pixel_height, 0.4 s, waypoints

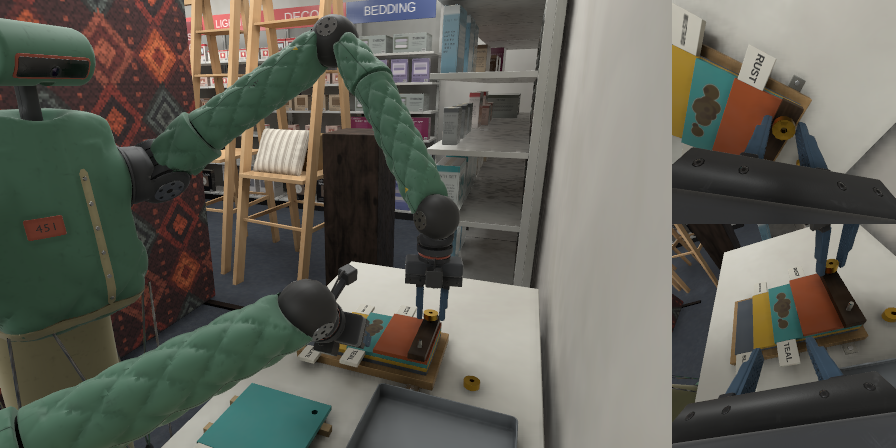R 16 434 698, 30 64 70, 92 0 -40, 60. L 192 449 807, 0 100 0, 98 0 -17, 34. Camera 530, 0 30 95, 100 1 0

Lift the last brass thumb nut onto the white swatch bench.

R348335096499499500500 L429312081500518500507
